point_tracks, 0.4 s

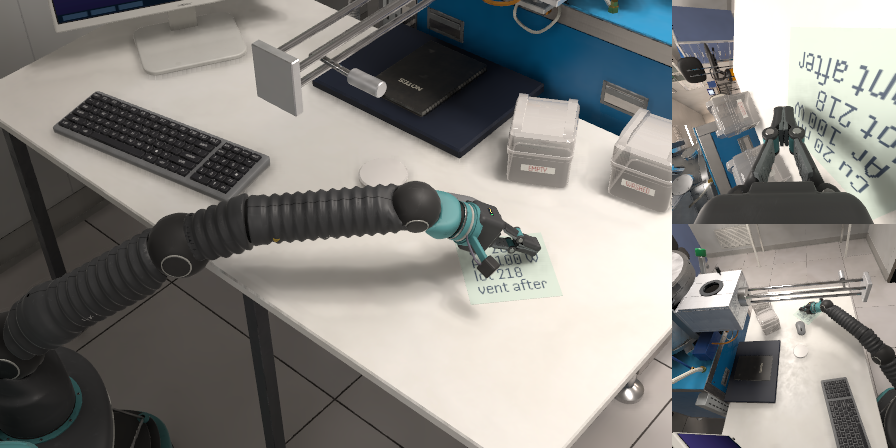R 320 36 1694, 85 27 46, -50 70 51, 0. Camera 1218, -4 -73 -68
0: (471.6, 225.0, 1.639)
1: (532.2, 240.3, 1.689)
2: (525.0, 248.6, 1.699)

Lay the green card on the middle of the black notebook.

0: (471.4, 228.3, 1.644)
1: (531.8, 243.4, 1.694)
2: (524.7, 251.7, 1.704)
